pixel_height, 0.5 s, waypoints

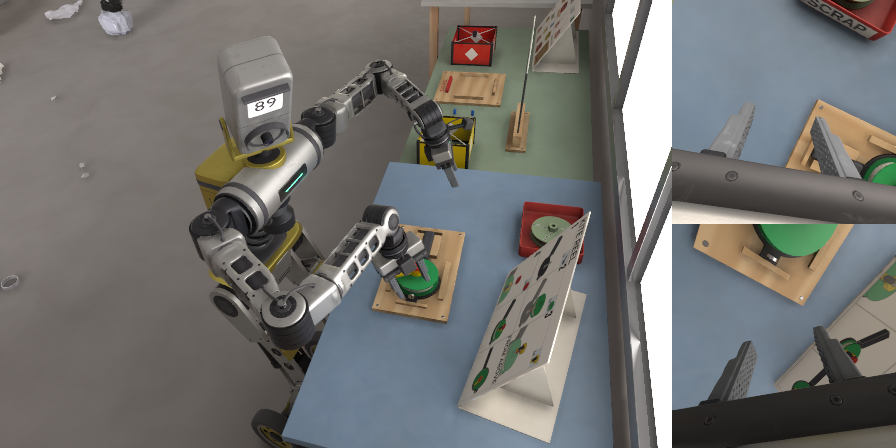R 72 961 832, 29 96 -3, 86 -25 45, 60. L 224 956 1212, 34 94 -3, -9 0 -100, 59. Base. Camera 1118, -7 67 74, 99 11 0

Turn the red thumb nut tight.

R410289161495487495500 L453174162 B500500500
